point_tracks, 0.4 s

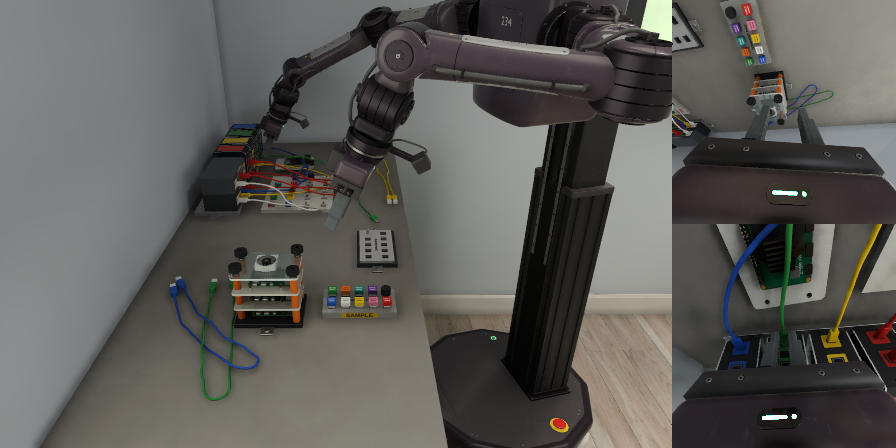R -231 -233 1710, -37 81 45, -4 47 -88, 11. L 0 -13 855, -34 78 52, -26 45 -85, 40. Base. Camera 640, -3 -88 -47
0: (276.1, 118.7, 1.656)
1: (265.2, 150.2, 1.724)
2: (263.7, 153.5, 1.696)
10: (361.9, 152.9, 0.793)
11: (329.9, 223.7, 0.830)
12: (339.6, 207.4, 0.881)
base: (0.000, 0.000, 0.000)

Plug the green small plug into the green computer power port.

0: (271.5, 118.8, 1.655)
1: (259.9, 150.6, 1.718)
2: (258.9, 152.7, 1.700)
10: (361.1, 153.4, 0.793)
11: (329.4, 224.3, 0.830)
12: (339.1, 208.0, 0.881)
